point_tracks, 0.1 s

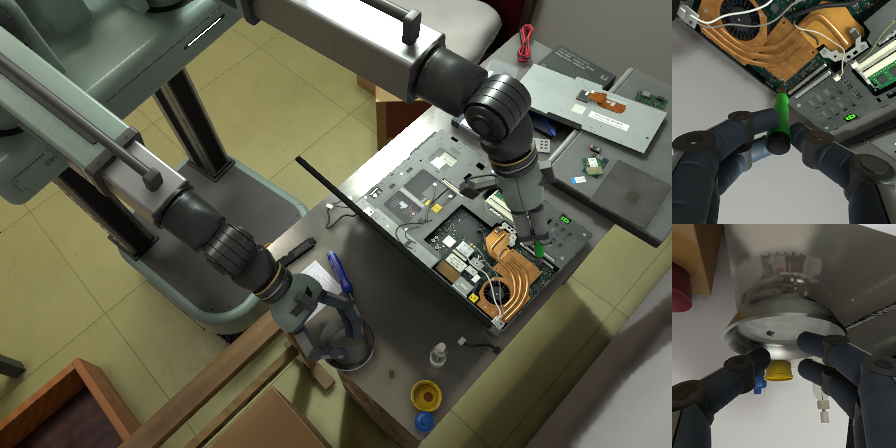R 15 188 802, 68 62 39, 50 -78 38, 20, tips 0 -19 146, 12 18 147, -12 18 147. L 307 5 759, 46 59 66, 17 -79 59, 6, tips 0 11 145, 12 -11 146, -12 -13 146. Camera 828, -10 -48 -87
0: (291.6, 297.9, 0.755)
1: (338.4, 350.7, 0.794)
2: (350.5, 329.2, 0.810)
3: (0.000, -0.019, 0.146)
4: (0.012, 0.018, 0.147)
5: (-0.012, 0.018, 0.147)
10: (518.8, 174.8, 0.680)
11: (535.6, 219.7, 0.766)
12: (536.7, 233.4, 0.751)
13: (0.000, 0.011, 0.145)
14: (0.012, -0.011, 0.146)
15: (-0.012, -0.013, 0.146)

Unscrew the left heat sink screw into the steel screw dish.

0: (291.9, 298.2, 0.755)
1: (338.7, 350.9, 0.795)
2: (350.7, 329.5, 0.810)
10: (518.7, 183.9, 0.675)
11: (531.2, 224.2, 0.768)
12: (539.0, 232.9, 0.754)
13: (0.000, -0.004, 0.138)
14: (0.012, 0.001, 0.141)
15: (-0.012, 0.001, 0.141)
